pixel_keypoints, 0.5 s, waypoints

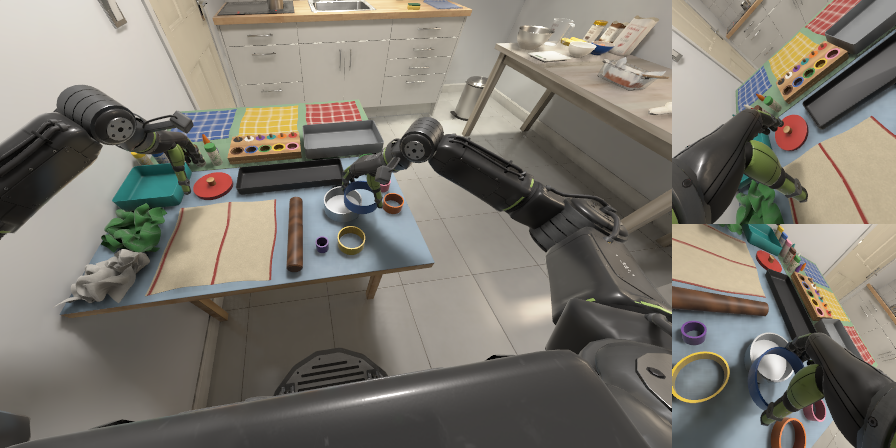R 69 -80 610, 0 61 79, -79 -48 37, 96, tips 15 -11 123, 21 99 125, 4 99 125, -13 94 121, -27 93 108. L -357 -126 558, 0 62 79, 14 78 -61, 96, tips 15 12 123, 21 -106 124, 4 -106 125, -13 -107 122, -28 -104 102. Base. Camera 518, 0 -61 -79

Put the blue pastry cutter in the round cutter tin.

R506388535519456535491433526t500518503i500489502m500494500r500498500l500500500 L328355500 B500500500
